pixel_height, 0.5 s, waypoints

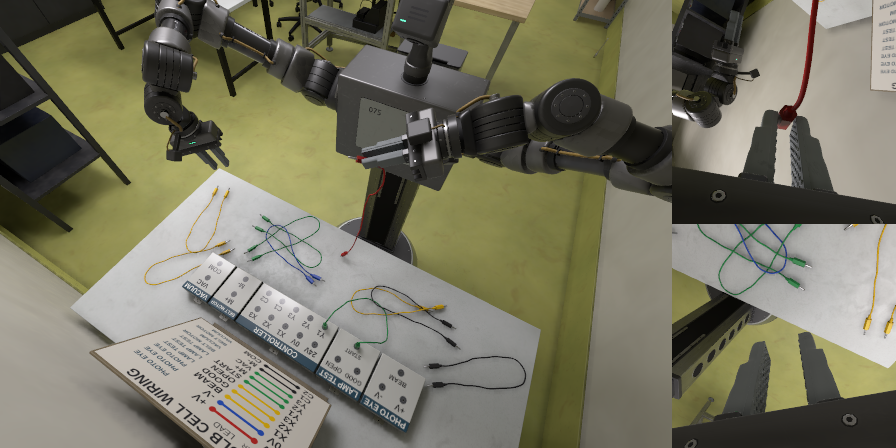R -303 614 581, 27 96 7, -96 28 -7, 26. L 72 392 391, -90 44 9, -3 15 -99, 13. Base. Camera 946, 2 84 53, 100 -3 0

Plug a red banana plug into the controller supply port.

R219162332500500500500 L393227460567456487487 B500500500
